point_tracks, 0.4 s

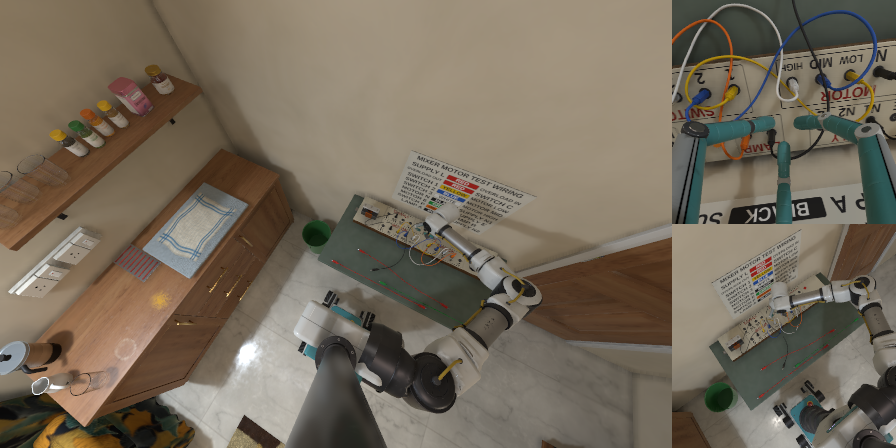R 466 34 1195, 5 26 97, -44 -86 25, 25, tips 0 -18 199, 16 10 199, -18 10 199. Base. Camera 1992, 0 -42 -91
0: (430.6, 223.7, 1.079)
1: (424.7, 233.1, 1.190)
2: (420.1, 225.7, 1.201)
3: (0.000, -0.018, 0.199)
4: (0.016, 0.010, 0.199)
5: (-0.018, 0.010, 0.199)
base: (0.000, 0.000, 0.000)

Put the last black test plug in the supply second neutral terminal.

0: (424.5, 231.6, 1.056)
1: (411.3, 242.7, 1.158)
2: (410.7, 234.3, 1.174)
3: (0.000, -0.020, 0.199)
